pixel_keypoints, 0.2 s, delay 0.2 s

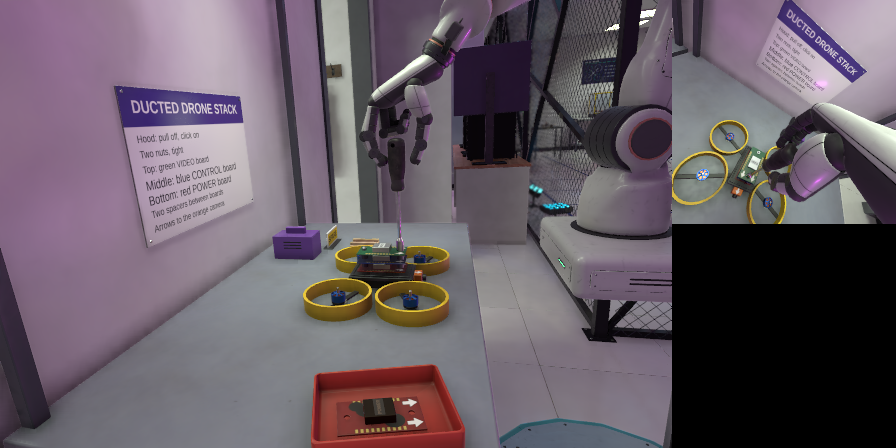R 127 -139 805, 8 97 25, -93 -1 36, 47, tips 21 32 176, 34 100 178, 9 101 178, -14 57 94, -30 55 85. Base. Camera 1215, -8 -97 -25

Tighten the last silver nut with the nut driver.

R558305501577395515544398488t500500500l499501499 B500500500
